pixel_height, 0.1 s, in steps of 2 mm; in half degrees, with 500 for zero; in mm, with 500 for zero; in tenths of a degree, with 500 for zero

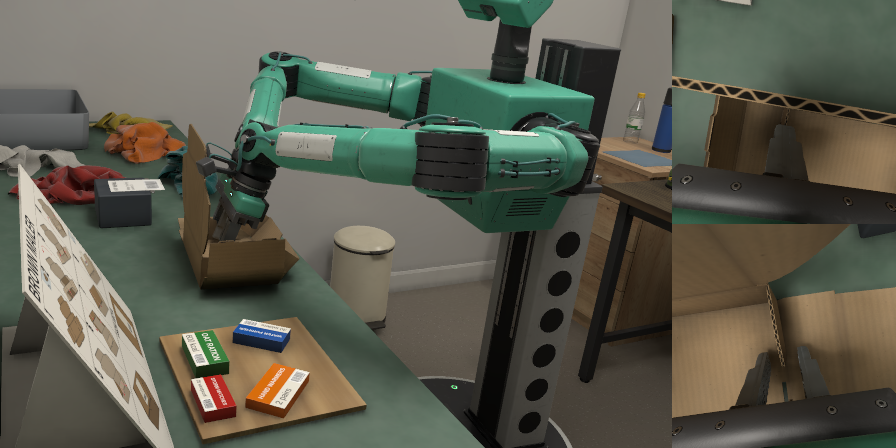R -206 551 1371, -35 93 -13, -36 0 93, 30. L -163 503 1151, -32 94 -12, -34 0 94, 0. Base. Camera 1395, 3 35 94, 100 -8 0

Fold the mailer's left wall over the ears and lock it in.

R217211442500501499500 L221254443500500500500 B500500500
